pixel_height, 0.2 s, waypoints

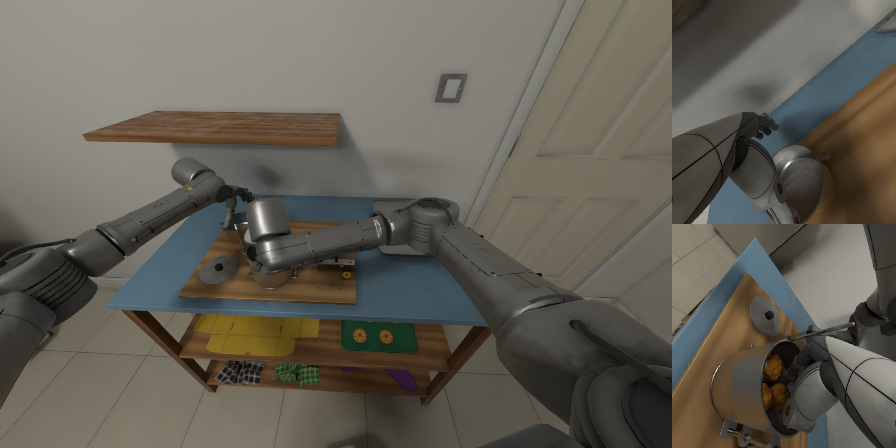R -177 462 459, 28 89 36, -89 9 45, 18, tips 14 23 134, 17 67 136, 7 47 73, -11 45 64. L -335 466 639, 1 100 0, -15 0 -99, 104, tips 7 31 120, 25 -133 121, 7 -134 121, -11 -134 117. Base. Head -14 38. Camera 553, 0 62 79, 100 0 0

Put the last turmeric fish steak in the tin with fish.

R274250091500500500485t501508499i501492498m500500500r500500500 L240215087t500500500i500500500m500500500r500500500 B500500500
